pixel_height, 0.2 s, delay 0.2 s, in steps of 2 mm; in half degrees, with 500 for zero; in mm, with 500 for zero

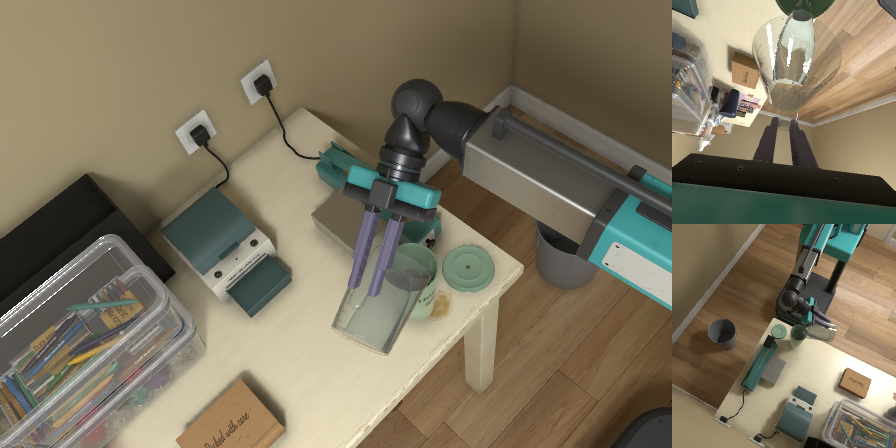R -111 817 409, -38 62 -69, 88 0 -48, 22. Camera 1919, -16 83 53, 98 19 0

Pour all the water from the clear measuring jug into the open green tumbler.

R371266557487500507479
